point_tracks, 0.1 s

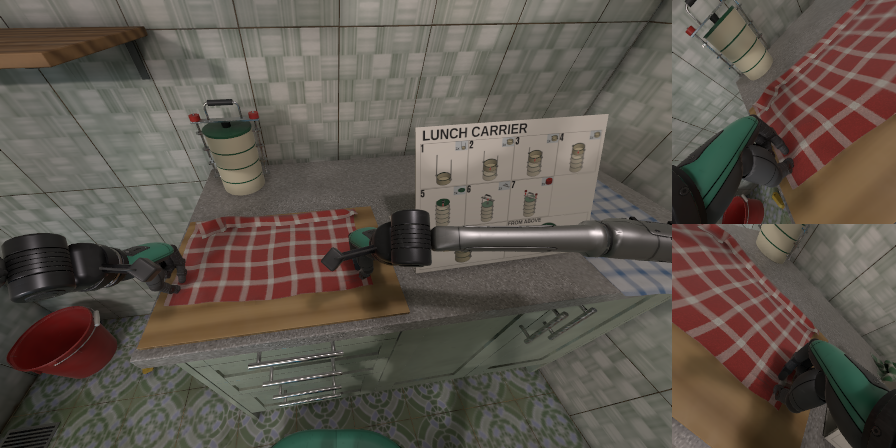R 52 97 520, 0 73 68, -31 -65 70, 1, tips 15 35 123, 16 58 124, 6 44 71, -10 40 63, -21 39 57. L -322 122 494, 2 73 68, -5 68 -73, 0, tips 16 -39 122, 15 -62 125, 7 -43 71, -10 -40 63, -21 -39 57. Base. Head 0 40. Camera 1363, 0 -72 -69
0: (363.6, 228.3, 0.438)
1: (361.1, 272.5, 0.513)
2: (357.4, 264.9, 0.527)
3: (0.015, 0.035, 0.123)
4: (0.016, 0.058, 0.124)
5: (0.006, 0.044, 0.071)
6: (-0.010, 0.040, 0.063)
7: (-0.021, 0.039, 0.057)
10: (143.1, 243.4, 0.412)
11: (173.5, 287.8, 0.486)
12: (178.6, 279.3, 0.501)
13: (0.016, -0.039, 0.122)
14: (0.015, -0.062, 0.125)
15: (0.007, -0.043, 0.071)
16: (-0.010, -0.040, 0.063)
17: (-0.021, -0.039, 0.057)
base: (0.000, 0.000, 0.000)
head: (0.001, 0.700)

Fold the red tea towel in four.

0: (363.4, 229.1, 0.440)
1: (360.9, 272.9, 0.515)
2: (357.4, 265.6, 0.529)
3: (0.017, 0.052, 0.117)
4: (0.018, 0.045, 0.119)
5: (0.006, 0.044, 0.068)
6: (-0.010, 0.040, 0.060)
7: (-0.021, 0.039, 0.055)
10: (143.9, 245.5, 0.414)
11: (173.8, 289.9, 0.487)
12: (179.0, 281.4, 0.502)
13: (0.017, -0.047, 0.120)
14: (0.018, -0.049, 0.121)
15: (0.007, -0.043, 0.068)
16: (-0.010, -0.040, 0.060)
17: (-0.020, -0.040, 0.055)
